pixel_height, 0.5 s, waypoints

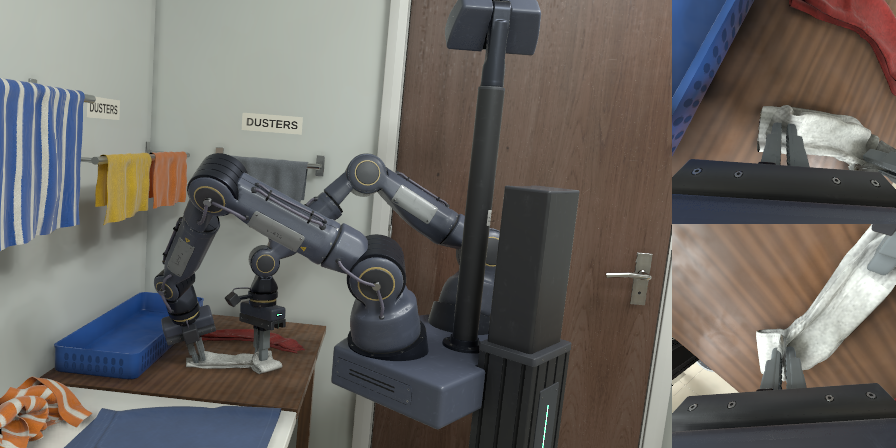R -136 517 1426, 4 100 -4, -75 5 66, 5. L -283 530 1421, 19 90 40, 92 -30 25, 6. Base. Camera 552, 1 13 99, 100 -8 0

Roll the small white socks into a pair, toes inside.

R259353033478500474495 L197356019500500500502 B500500500
